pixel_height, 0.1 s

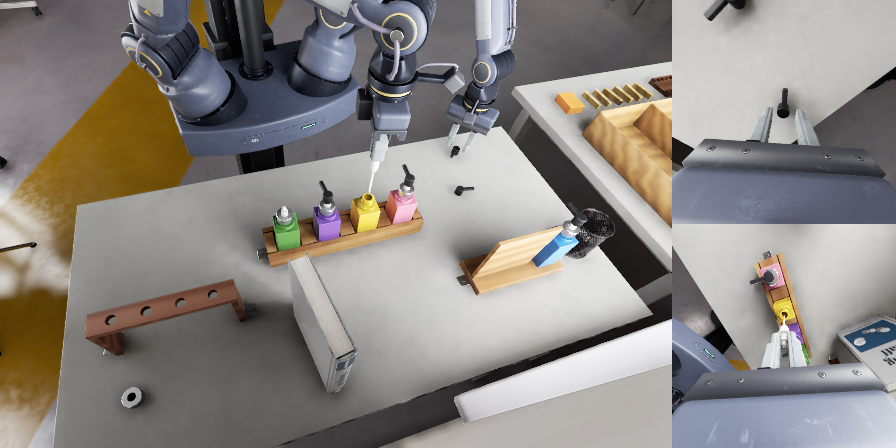R 95 440 453, 0 100 0, 5 0 -100, 11. L 363 658 715, 0 100 1, -84 0 54, 33. Base. Camera 693, 4 83 56, 100 -5 0

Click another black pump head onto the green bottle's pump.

R375155240500500500495 L456147019500500500500 B500500500
